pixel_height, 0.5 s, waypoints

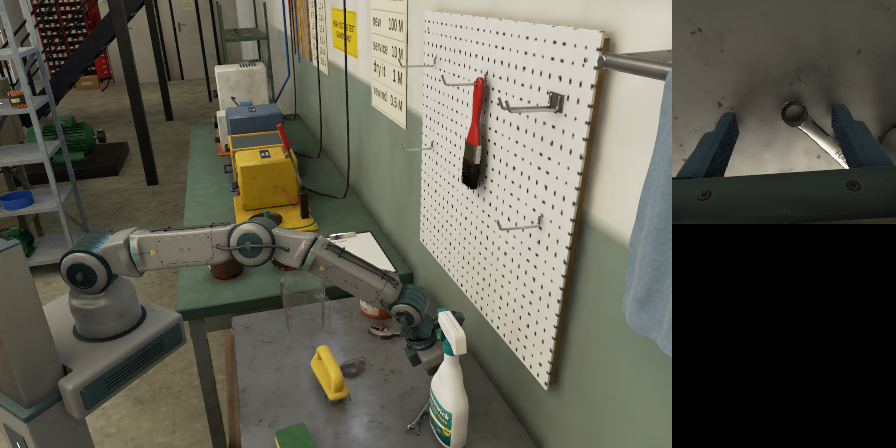R 195 839 944, 31 95 6, 22 -1 -98, 74. Camera 861, -2 42 91, 100 5 0

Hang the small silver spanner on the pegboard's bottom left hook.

R437381012500500499500
